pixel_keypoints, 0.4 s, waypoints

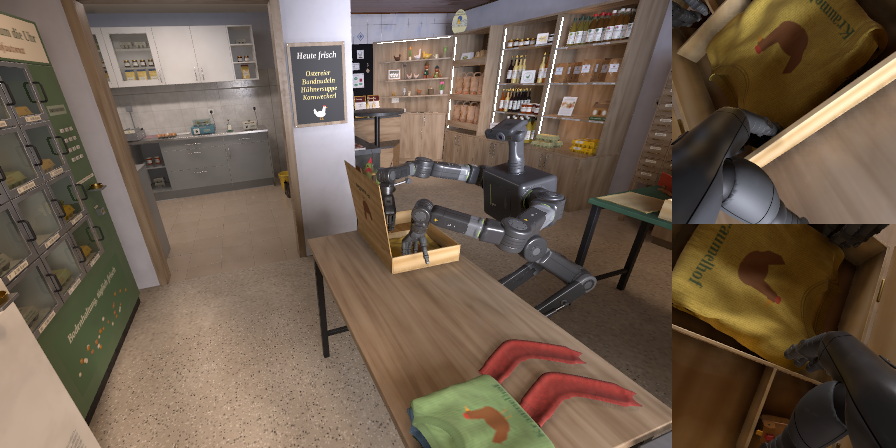R 257 -23 1527, 3 60 80, 7 80 -60, 96, tips 15 -12 123, 21 106 124, 4 106 126, -13 106 121, -28 105 102. L 334 140 1258, 15 99 6, 23 3 -97, 96, tips 15 12 123, 21 -104 125, 4 -106 125, -12 -107 121, -27 -102 104. Base. Camera 1543, -6 -91 -42

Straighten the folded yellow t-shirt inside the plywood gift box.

R554485518t500500500i501501500m500500500r500500500l500500500 L578516510589563510575557509t500500500i500498500m500500500l500498499 B500500500
